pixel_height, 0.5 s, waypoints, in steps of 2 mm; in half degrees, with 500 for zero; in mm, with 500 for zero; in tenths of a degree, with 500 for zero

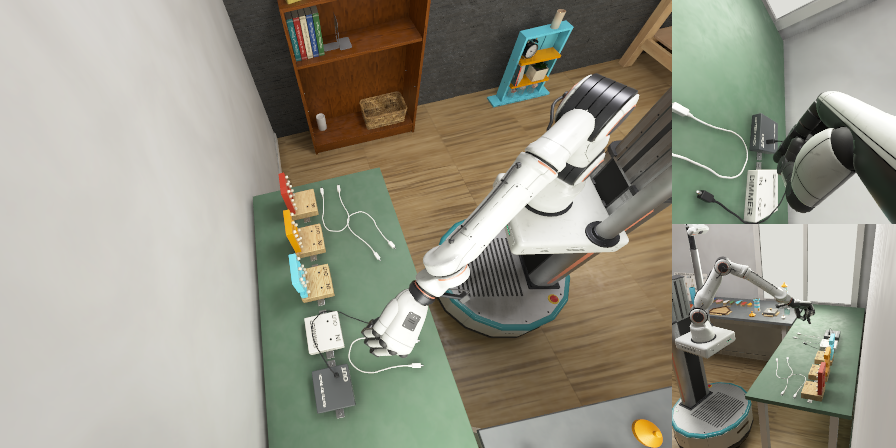R 4 886 159, -55 83 8, -30 -11 -95, 0, tips 30 63 114, 25 67 177, 9 62 105, -14 57 94, -32 55 85. Base. Camera 1818, -10 86 50, 99 12 0

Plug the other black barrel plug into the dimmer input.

R365332446502440488500t500500500i499501501m500500500r500500500l500500500
